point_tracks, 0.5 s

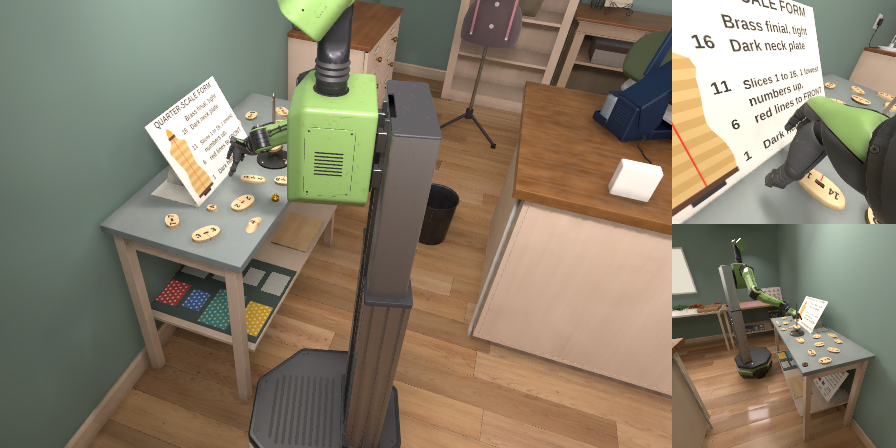R -370 -209 1718, -51 68 53, -23 -70 68, 53, tips 15 0 125, 15 93 126, 6 43 74, -10 40 66. Base. Camera 1811, 6 -77 -64
0: (243.2, 136.6, 1.655)
1: (229.9, 169.7, 1.694)
2: (228.2, 156.9, 1.743)
3: (0.015, 0.000, 0.125)
4: (0.015, 0.093, 0.126)
5: (0.006, 0.043, 0.074)
6: (-0.010, 0.040, 0.066)
base: (0.000, 0.000, 0.000)

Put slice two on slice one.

0: (245.8, 146.5, 1.633)
1: (237.6, 182.9, 1.659)
2: (227.7, 171.5, 1.700)
3: (0.015, 0.000, 0.124)
4: (0.016, 0.093, 0.126)
5: (0.006, 0.044, 0.074)
6: (-0.010, 0.041, 0.066)
